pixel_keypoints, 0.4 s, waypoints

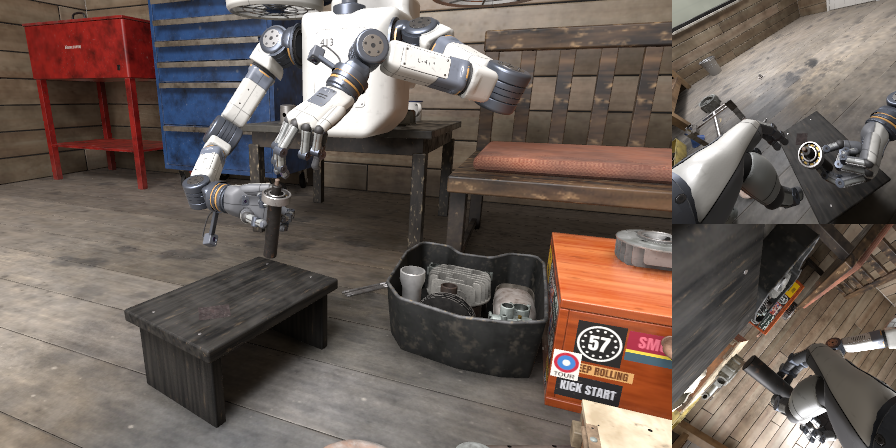R -118 -2 810, 41 29 -87, 91 -4 41, 20, tips 15 29 124, 24 64 125, 6 65 125, -10 43 56, -22 42 51. L -62 -101 753, -18 88 44, 67 -22 71, 65, tips 15 -7 124, 24 -86 125, 6 -86 125, -10 -40 66, -21 -39 60. Camera 497, 0 -96 -28

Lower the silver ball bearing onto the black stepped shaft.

R426464499430509515444507505t500525491i498488496m499487494r500500500l500500500 L529296467530401473497410466t500500500i500500500m500500500r500500500l500500500
